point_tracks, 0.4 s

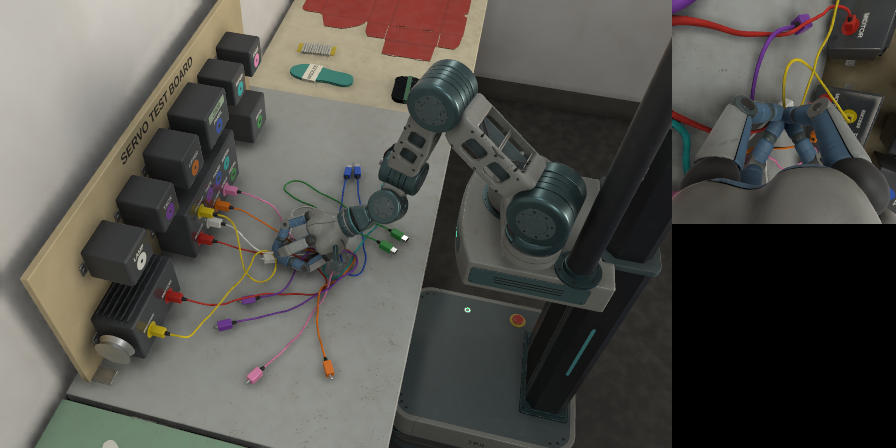R -119 62 1376, -85 38 36, -41 -91 -2, 4, tips 0 -12 154, 7 0 153, 0 11 154, -10 0 154. Base. Camera 1932, 1 -65 -76
0: (327.3, 230.9, 1.333)
1: (282.1, 256.9, 1.376)
2: (277.4, 246.5, 1.376)
3: (0.000, -0.012, 0.154)
4: (0.007, 0.000, 0.153)
5: (0.000, 0.011, 0.154)
6: (-0.010, 0.000, 0.154)
base: (0.000, 0.000, 0.000)

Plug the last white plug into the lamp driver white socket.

0: (329.6, 229.1, 1.328)
1: (284.1, 256.5, 1.368)
2: (279.8, 248.2, 1.367)
3: (0.000, 0.002, 0.146)
4: (-0.012, 0.000, 0.140)
5: (0.000, -0.012, 0.139)
6: (0.011, 0.000, 0.140)
